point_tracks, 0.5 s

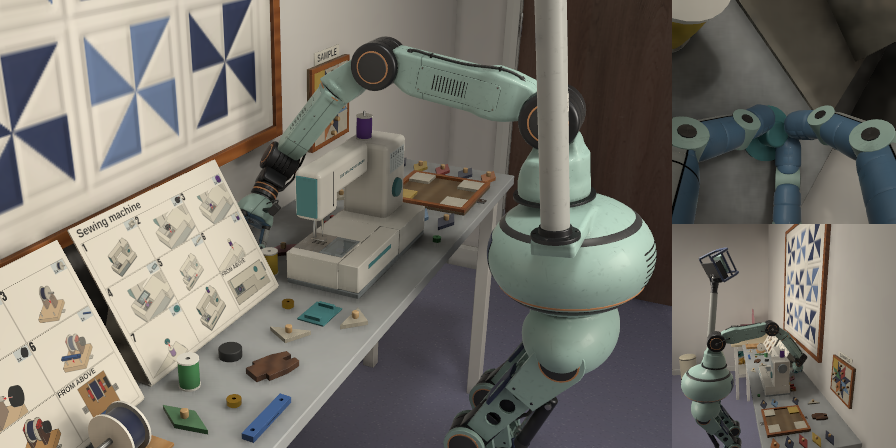R -230 71 1849, -39 87 -30, -91 -41 2, 11, tips 0 -16 146, 8 5 143, -11 10 146. Base. Camera 817, 0 -92 -39
0: (255.5, 208.6, 1.885)
1: (239.3, 257.4, 1.849)
2: (226.8, 251.8, 1.849)
3: (0.000, -0.016, 0.146)
4: (0.008, 0.005, 0.143)
5: (-0.011, 0.010, 0.146)
base: (0.000, 0.000, 0.000)

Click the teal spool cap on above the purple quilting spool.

0: (255.4, 203.4, 1.880)
1: (236.8, 251.1, 1.843)
2: (228.7, 247.5, 1.844)
3: (0.000, -0.008, 0.143)
4: (0.004, 0.002, 0.141)
5: (-0.004, 0.000, 0.141)
